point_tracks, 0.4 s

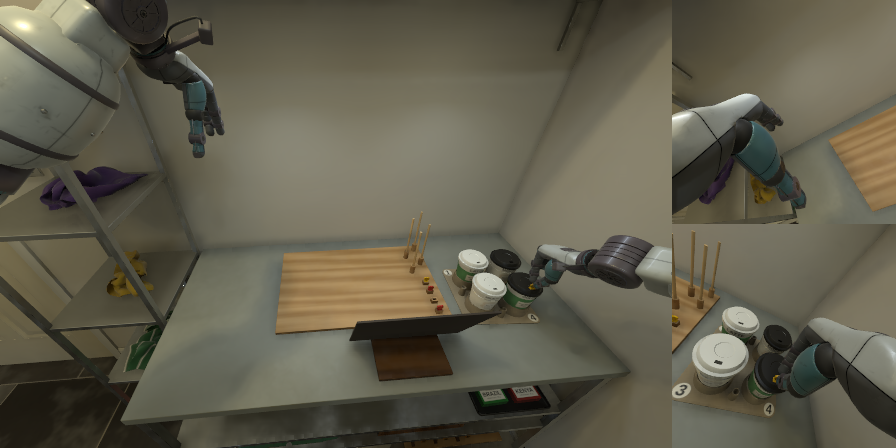R 586 165 773, 2 75 66, 18 -65 74, 0, tips 21 48 152, 25 69 155, 9 55 79. L -277 -187 573, 0 81 58, 12 58 -81, 119, tips 22 14 152, 30 -130 154, 6 -130 154. Base. Camera 746, 0 -81 -58
0: (558.2, 251.6, 0.694)
1: (537.6, 282.5, 0.766)
2: (535.0, 276.9, 0.781)
3: (0.021, 0.048, 0.152)
4: (0.025, 0.069, 0.155)
5: (0.009, 0.055, 0.079)
10: (189.2, 73.1, 0.503)
11: (197.2, 147.9, 0.517)
12: (214.8, 127.2, 0.629)
13: (0.022, 0.014, 0.152)
14: (0.030, -0.130, 0.154)
15: (0.006, -0.130, 0.154)
base: (0.000, 0.000, 0.000)

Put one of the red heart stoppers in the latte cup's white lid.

0: (539.4, 245.0, 0.687)
1: (522.3, 279.2, 0.752)
2: (518.8, 271.8, 0.773)
3: (0.021, 0.039, 0.152)
4: (0.024, 0.078, 0.155)
5: (0.009, 0.054, 0.087)
10: (189.0, 73.4, 0.503)
11: (196.9, 148.2, 0.517)
12: (214.6, 127.5, 0.629)
